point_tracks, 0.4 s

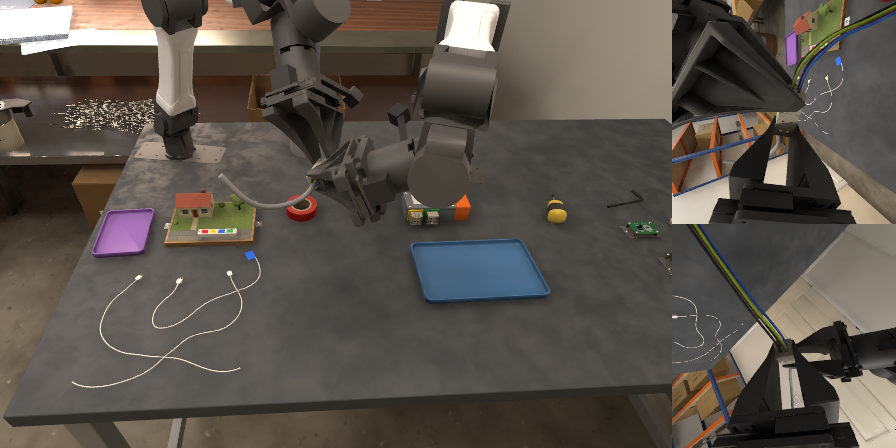R -13 -86 637, 14 99 -7, 87 -16 -47, 20. L -23 -61 605, -89 24 38, 41 79 45, 20. Camera 1395, 3 -74 -67
0: (314.2, 80.9, 0.646)
1: (313.9, 165.6, 0.646)
2: (338.2, 159.3, 0.627)
10: (402.4, 150.3, 0.559)
11: (323.9, 189.8, 0.614)
12: (311.2, 164.8, 0.596)

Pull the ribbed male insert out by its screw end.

0: (320.6, 76.9, 0.674)
1: (329.7, 157.8, 0.689)
2: (347.4, 153.2, 0.677)
10: (404.2, 159.9, 0.547)
11: (320.7, 200.7, 0.588)
12: (311.2, 180.6, 0.578)
